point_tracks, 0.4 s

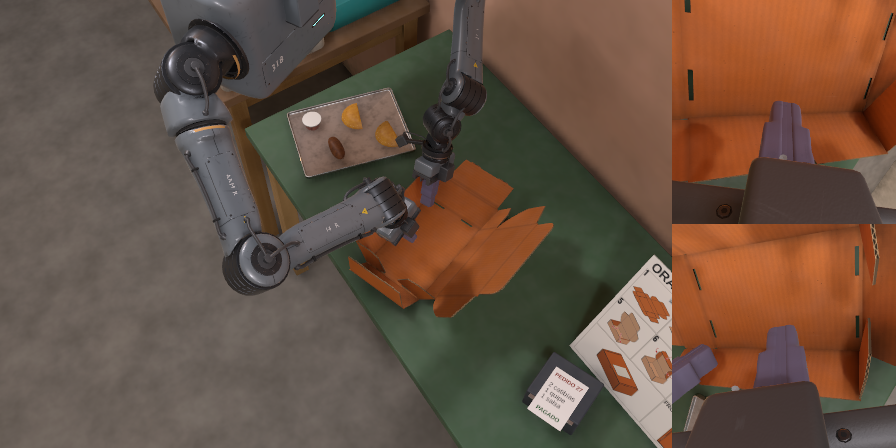R 163 25 1703, 35 36 87, -58 81 -10, 0. L 217 -57 1806, -8 79 61, -67 41 -62, 0. Base. Camera 1618, -7 -53 -85
0: (392.7, 214.5, 1.599)
1: (410.5, 230.6, 1.704)
2: (405.4, 237.9, 1.702)
10: (434.6, 155.9, 1.733)
11: (424.1, 200.4, 1.800)
12: (429.1, 197.1, 1.812)
base: (0.000, 0.000, 0.000)

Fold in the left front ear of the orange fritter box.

0: (408.0, 216.5, 1.679)
1: (422.4, 235.8, 1.782)
2: (416.9, 243.2, 1.778)
10: (428.0, 122.9, 1.784)
11: (417.9, 168.4, 1.847)
12: (422.7, 165.6, 1.860)
